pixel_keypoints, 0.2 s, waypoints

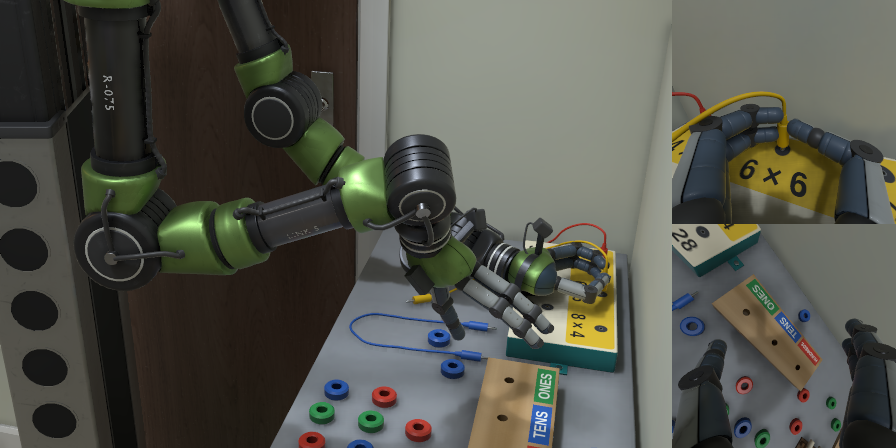R 190 128 1038, 61 75 26, 50 -11 -86, 126, tips 0 -75 146, 12 74 147, -12 74 147. L 413 77 1303, 100 5 3, 0 51 -86, 5, tips 0 11 128, 12 -9 130, -12 -12 130. Base. Camera 713, 0 -90 -44

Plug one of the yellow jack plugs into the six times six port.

R598547500i500500500m500500500 L691571502770583503767571500t500487492i500510495m500512494 B500500500
